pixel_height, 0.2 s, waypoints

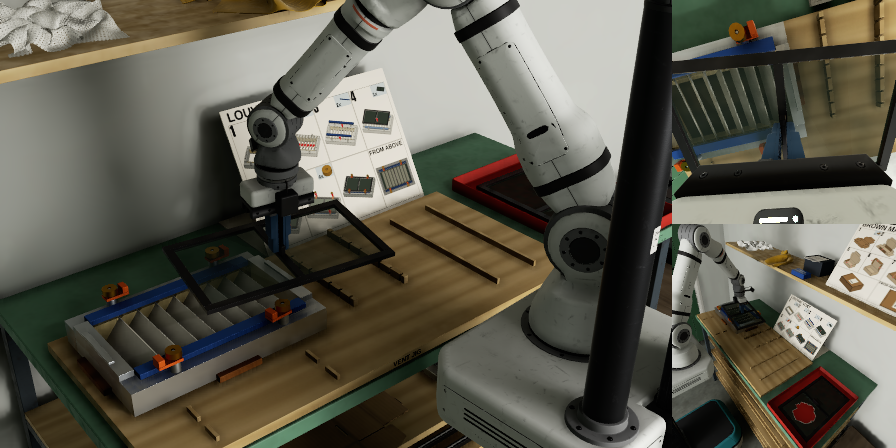R -105 719 1261, -3 100 7, 87 -1 49, 7. Camera 886, -1 48 88, 100 1 0

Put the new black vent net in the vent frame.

R235252162508488506493
